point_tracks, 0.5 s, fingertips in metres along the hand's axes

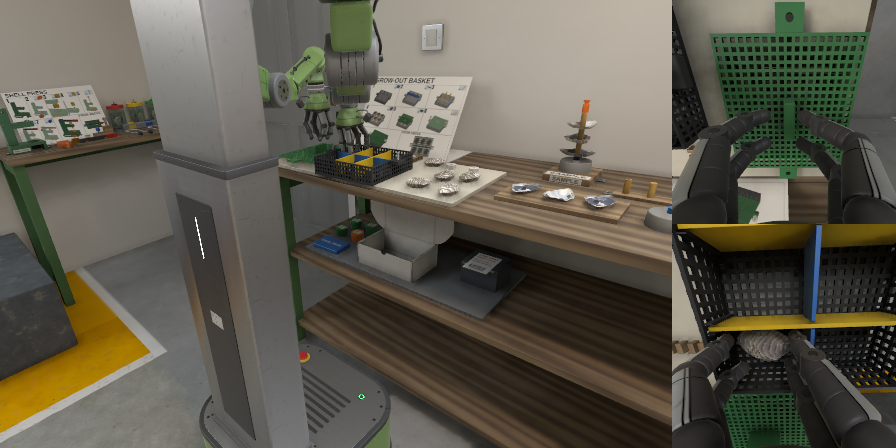R 49 -235 1347, 6 92 40, -69 32 -65, 61, tips 19 -64 147, 18 13 157, -18 7 156, -18 -51 147. L -61 -321 1475, 6 92 39, -70 -25 67, 30, tips 18 23 146, 18 -23 146, -18 -23 146, -18 23 147. Base. Camera 1180, -6 -92 -40
0: (348.3, 115.6, 1.299)
1: (357.8, 149.9, 1.373)
2: (341.7, 155.0, 1.321)
3 thumb: (0.019, -0.064, 0.147)
4 index: (0.018, 0.013, 0.157)
5 middle: (-0.018, 0.007, 0.156)
6 ring: (-0.018, -0.051, 0.147)
10: (315.8, 100.6, 1.428)
11: (313.8, 134.1, 1.492)
12: (323.0, 135.5, 1.458)
13 thumb: (0.018, 0.023, 0.146)
14 index: (0.018, -0.023, 0.146)
15 middle: (-0.018, -0.023, 0.146)
16 ring: (-0.018, 0.023, 0.147)
base: (0.000, 0.000, 0.000)

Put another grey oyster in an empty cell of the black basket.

0: (365.8, 94.1, 1.253)
1: (374.5, 130.7, 1.329)
2: (358.9, 135.5, 1.274)
4 index: (0.018, 0.016, 0.157)
5 middle: (-0.018, 0.012, 0.156)
6 ring: (-0.018, -0.050, 0.146)
